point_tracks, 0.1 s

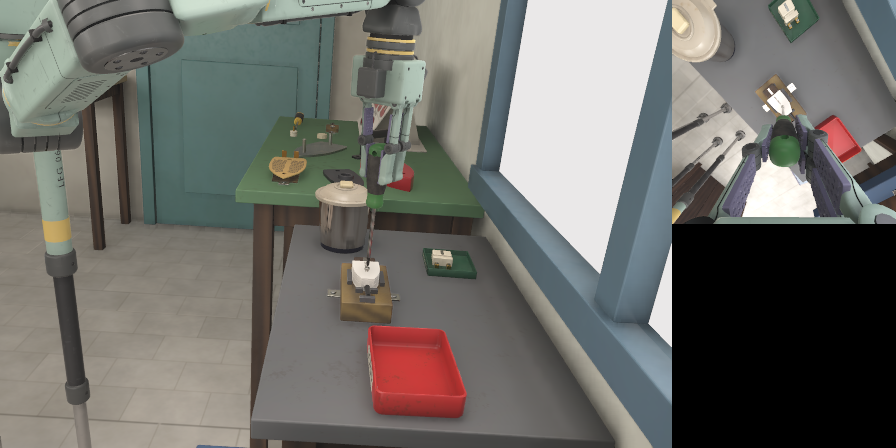R 61 -81 811, -7 94 35, 77 27 -58, 28. Base. Camera 1123, 6 -94 -35
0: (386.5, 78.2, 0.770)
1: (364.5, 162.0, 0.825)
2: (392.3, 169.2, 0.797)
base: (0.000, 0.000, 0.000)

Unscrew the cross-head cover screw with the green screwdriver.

0: (386.1, 78.3, 0.768)
1: (372.2, 162.3, 0.827)
2: (383.8, 169.5, 0.793)
